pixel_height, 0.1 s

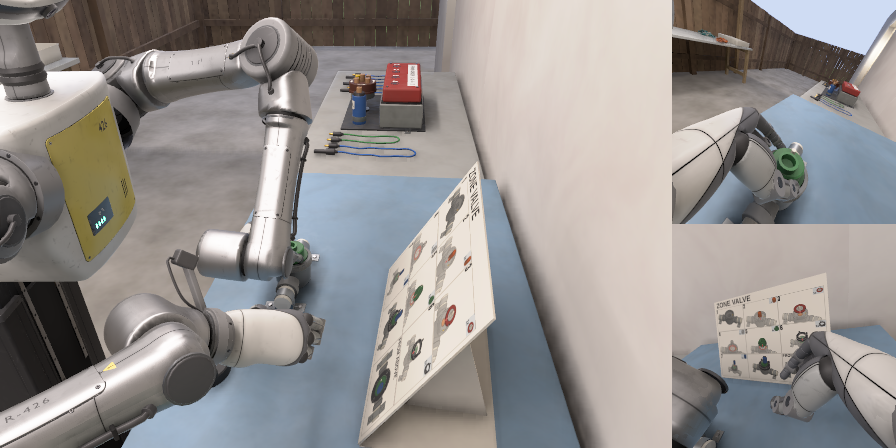R -67 486 527, 14 64 75, 98 0 -19, 16, tips 15 28 134, 17 74 135, 7 47 80, -11 44 71. L -108 556 820, 64 62 45, 58 -2 -81, 31, tips 13 -18 134, 15 -81 135, 7 -49 68, -12 -47 60. Base. Camera 637, -1 52 85, 100 2 0

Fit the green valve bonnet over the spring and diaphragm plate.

R296323151500500500500t500501500i500499500m500500500r500500500 L288248081500500500486t500501500i500501500m500501501r500501500
